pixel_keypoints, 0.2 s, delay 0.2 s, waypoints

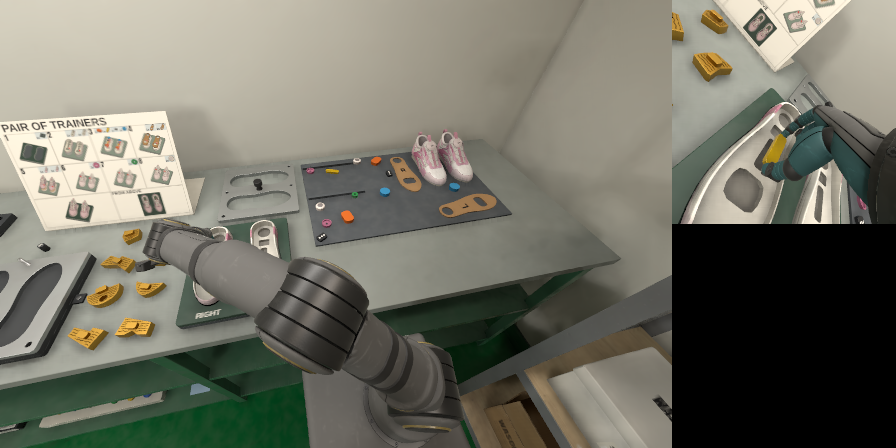R -311 81 621, -1 67 74, -21 -73 66, 28, tips 13 11 105, 13 68 106, 5 37 55. Base. Head -12 48. Camera 1390, 0 -67 -74

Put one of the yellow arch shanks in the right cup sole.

R357503514376558520378542505t501507500i500493499m500500500 B500499500
